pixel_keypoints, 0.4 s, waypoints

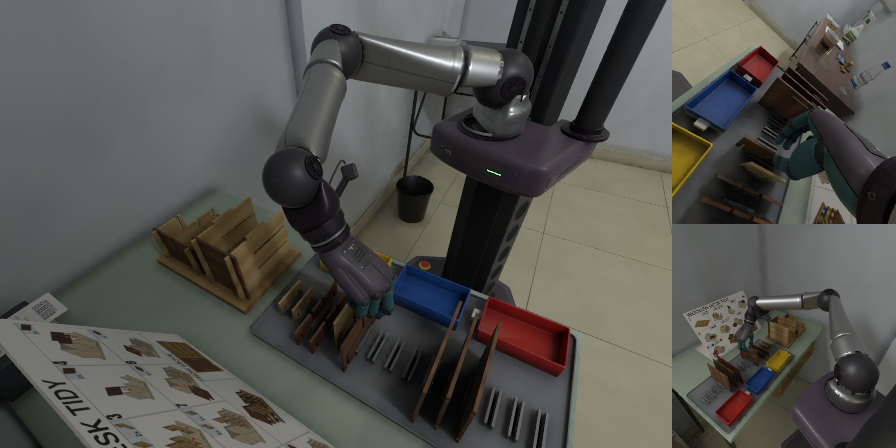R 46 125 529, -1 72 69, 85 37 -38, 15, tips 15 32 124, 24 62 125, 6 61 125, -10 40 66, -21 39 60. Base. Camera 558, -5 -75 -66

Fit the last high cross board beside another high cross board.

R533565556519626544535638548t500500500m500500500r500500500l499500500 B500500500
